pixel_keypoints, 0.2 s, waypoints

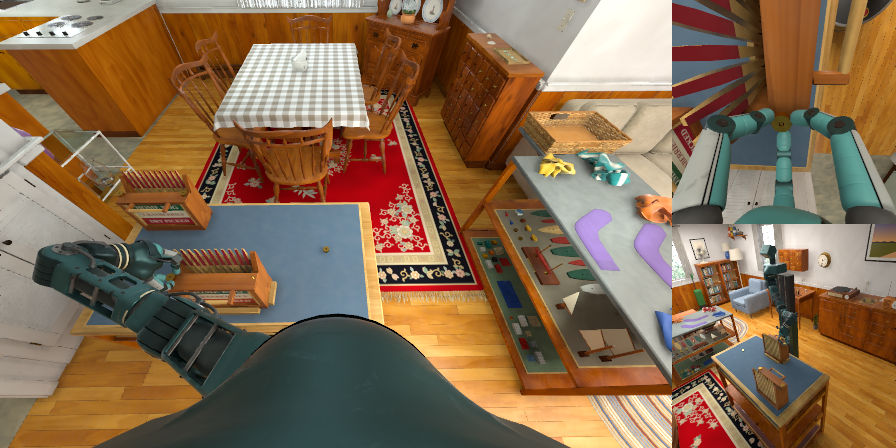R -474 151 665, 0 55 84, -50 72 -47, 23, tips 0 -22 152, 16 9 151, -16 9 152. Base. Camera 1692, 0 -59 -81

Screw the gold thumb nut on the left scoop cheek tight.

R303553499336570499330587502t500501500i500500500m501500500 B500500500
